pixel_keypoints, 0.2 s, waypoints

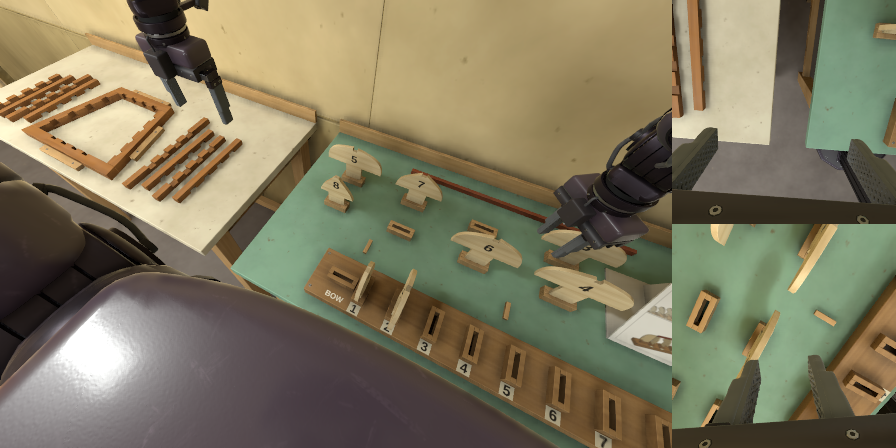R 403 30 494, 0 54 84, 13 84 -53, 40. L -260 -227 517, 0 54 84, 88 40 -26, 110. Base. Head 28 57. Camera 646, 0 -54 -84

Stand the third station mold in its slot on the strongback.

R800454532734492526746533528 L334221500 B500500500
